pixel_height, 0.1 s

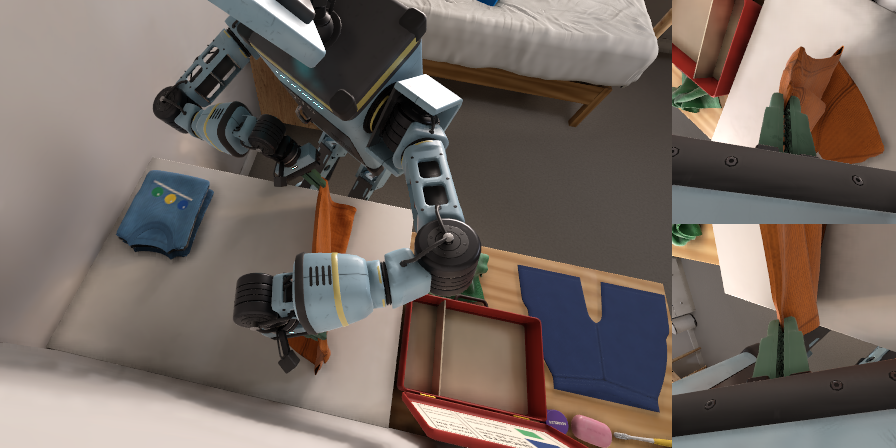R -7 788 509, 60 79 -12, -80 59 -9, 3. L -1 725 101, 49 86 -12, -87 48 -8, 4. Base. Camera 915, 4 90 44, 100 -5 0

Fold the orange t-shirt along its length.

R318183123501499494497 L317333185500500500498 B500500500
